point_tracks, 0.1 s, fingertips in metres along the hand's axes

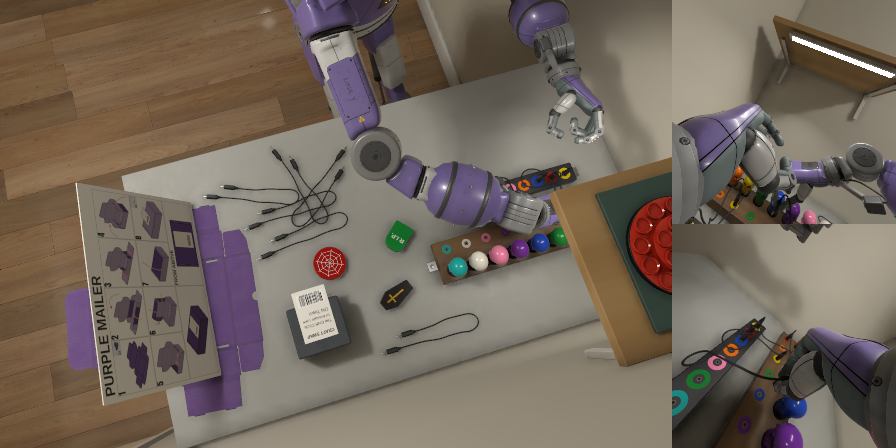R 457 -15 1119, 10 29 95, 93 -36 1, 0, tips 15 36 124, 16 56 125, 7 44 63, -10 42 56. L 468 -165 998, -37 93 8, -81 -36 46, 10, tips 18 -29 106, 18 -65 108, 7 -44 74, -10 -40 66. Base. Camera 1181, 1 -23 -97
0: (553.2, 198.1, 1.005)
1: (532.3, 217.7, 1.119)
2: (540.5, 214.6, 1.119)
3 thumb: (0.015, 0.036, 0.124)
4 index: (0.016, 0.056, 0.125)
5 middle: (0.007, 0.044, 0.063)
6 ring: (-0.010, 0.042, 0.056)
10: (590.4, 85.5, 0.988)
11: (558.3, 139.6, 1.006)
12: (573.6, 143.9, 0.991)
13 thumb: (0.018, -0.029, 0.106)
14 index: (0.018, -0.065, 0.108)
15 middle: (0.007, -0.044, 0.074)
16 ring: (-0.010, -0.040, 0.066)
base: (0.000, 0.000, 0.000)

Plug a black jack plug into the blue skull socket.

0: (548.3, 202.5, 1.028)
1: (527.6, 221.1, 1.142)
2: (535.8, 218.1, 1.142)
3 thumb: (0.017, 0.053, 0.118)
4 index: (0.019, 0.040, 0.118)
5 middle: (0.007, 0.044, 0.064)
6 ring: (-0.010, 0.041, 0.057)
10: (590.0, 85.7, 0.989)
11: (558.0, 139.8, 1.007)
12: (573.5, 144.1, 0.992)
13 thumb: (0.018, -0.029, 0.107)
14 index: (0.019, -0.065, 0.108)
16 ring: (-0.010, -0.041, 0.065)
